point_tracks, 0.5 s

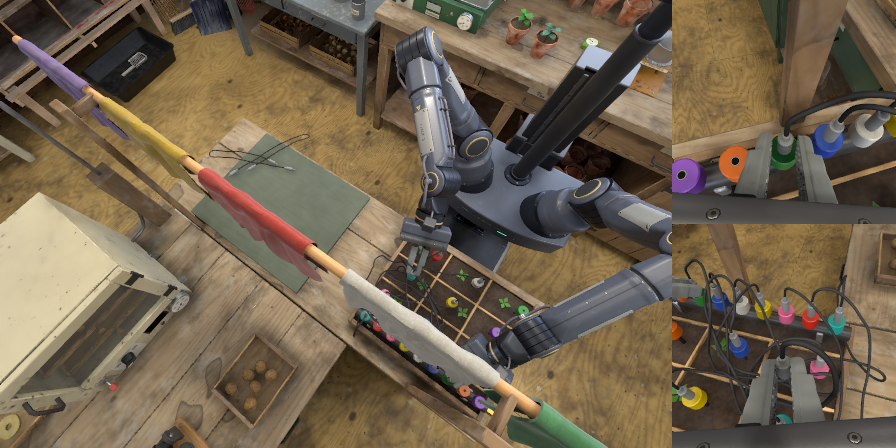R 195 112 785, -19 92 33, -96 -25 16, 11. L 294 380 777, -57 64 52, -55 -76 34, 19. Base. Camera 1018, -5 -38 -92
0: (426.6, 223.6, 0.746)
1: (419.0, 269.6, 0.783)
2: (406.8, 266.3, 0.788)
10: (494.3, 356.1, 0.715)
11: (448.7, 369.3, 0.783)
12: (459.5, 384.1, 0.770)
base: (0.000, 0.000, 0.000)

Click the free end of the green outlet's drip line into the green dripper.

0: (454.8, 229.3, 0.740)
1: (444.2, 274.9, 0.778)
2: (436.0, 272.8, 0.781)
10: (518.9, 346.3, 0.676)
11: (468.5, 363.5, 0.738)
12: (480.6, 379.1, 0.723)
